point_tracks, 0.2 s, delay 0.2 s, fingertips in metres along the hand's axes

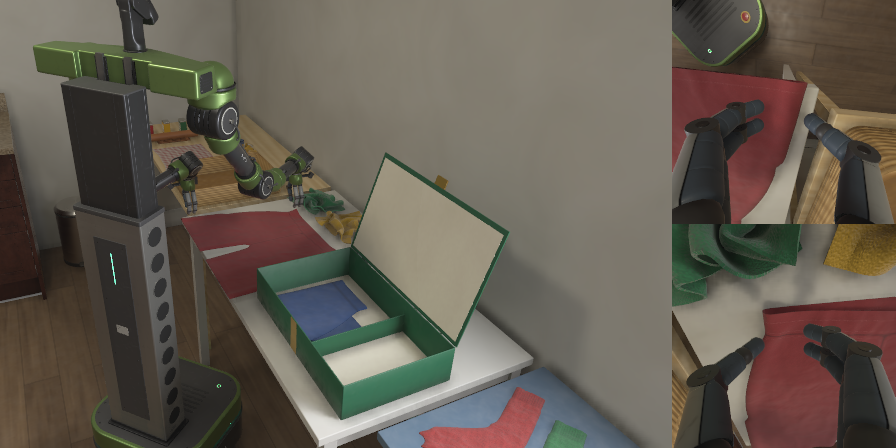R -180 -99 2530, -5 88 47, 47 44 -77, 43, tips 0 -31 145, 12 29 147, -12 29 147. L -610 -69 2443, -5 88 47, -48 -43 76, 44, tips 0 31 146, 12 -30 146, -12 -30 146. Base. Camera 1185, 5 -88 -47
0: (293.6, 174.4, 2.473)
1: (290.1, 197.1, 2.554)
2: (296.2, 203.1, 2.505)
3 thumb: (0.000, -0.031, 0.145)
4 index: (0.012, 0.029, 0.147)
5 middle: (-0.012, 0.029, 0.147)
10: (186.1, 180.0, 2.387)
11: (186.0, 203.3, 2.468)
12: (190.4, 209.6, 2.419)
13 thumb: (0.000, 0.031, 0.146)
14 index: (0.012, -0.030, 0.146)
15 middle: (-0.012, -0.030, 0.146)
base: (0.000, 0.000, 0.000)

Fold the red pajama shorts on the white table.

0: (293.1, 176.0, 2.480)
1: (289.6, 198.5, 2.561)
2: (295.7, 204.6, 2.512)
4 index: (0.012, 0.030, 0.147)
5 middle: (-0.012, 0.030, 0.147)
10: (186.6, 181.6, 2.393)
11: (186.5, 204.8, 2.474)
12: (190.9, 211.1, 2.425)
14 index: (0.012, -0.029, 0.147)
15 middle: (-0.012, -0.029, 0.147)
